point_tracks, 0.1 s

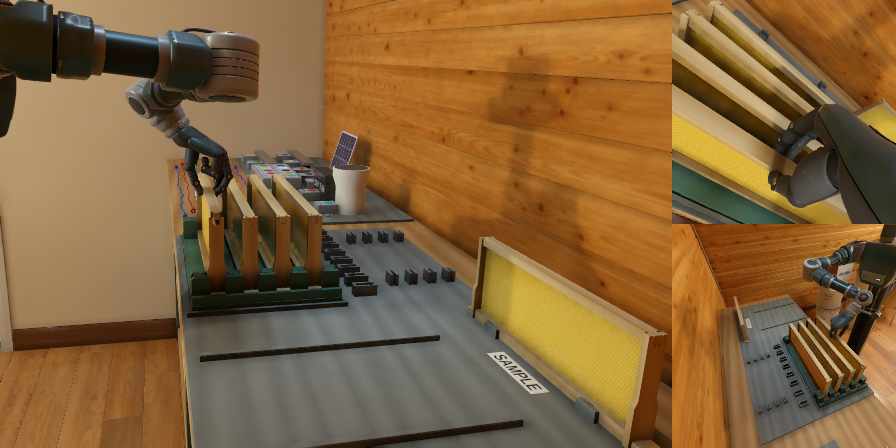R -266 -72 1334, 0 97 25, 97 -6 25, 15, tips 15 31 124, 24 61 126, 6 61 125, -10 43 56, -22 42 51. Base. Camera 1323, 3 -97 -25
0: (204.8, 130.7, 1.305)
1: (198.9, 188.9, 1.330)
2: (215.8, 188.2, 1.339)
3: (0.015, 0.031, 0.124)
4: (0.024, 0.061, 0.126)
5: (0.006, 0.061, 0.125)
6: (-0.010, 0.043, 0.056)
7: (-0.022, 0.042, 0.051)
base: (0.000, 0.000, 0.000)

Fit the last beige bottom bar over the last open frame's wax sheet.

0: (205.0, 132.3, 1.305)
1: (202.4, 190.3, 1.333)
2: (212.4, 189.8, 1.338)
3: (0.017, 0.050, 0.117)
4: (0.022, 0.051, 0.122)
5: (0.005, 0.052, 0.121)
